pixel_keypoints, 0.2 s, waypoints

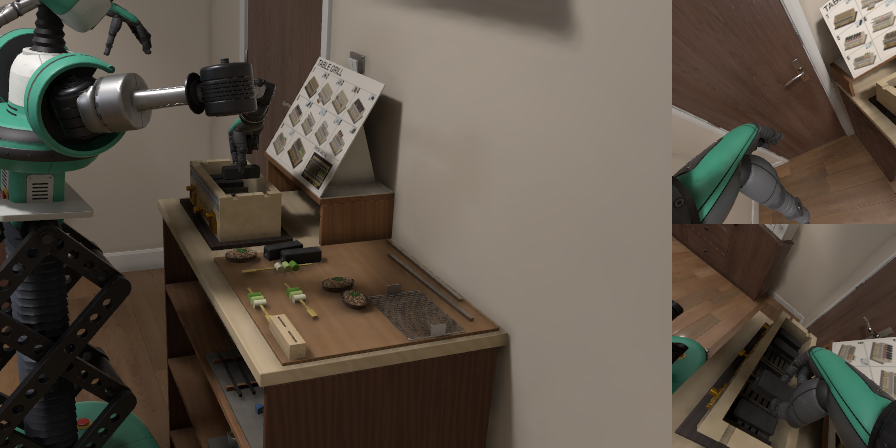R -232 -138 1904, -3 96 29, -38 -28 88, 13, tips 15 28 124, 15 68 125, 6 44 63, -10 43 56, -22 42 51. L -587 -489 2237, -5 94 34, -84 15 -51, 96, tips 15 12 123, 21 -106 124, 4 -106 125, -13 -107 122, -28 -104 102. Base. Camera 1525, 5 -94 -34

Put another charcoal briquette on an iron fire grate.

R403341506404415510401413504t501514496i502486497r500500500l500500500 L290175500272242500312240500 B500500500
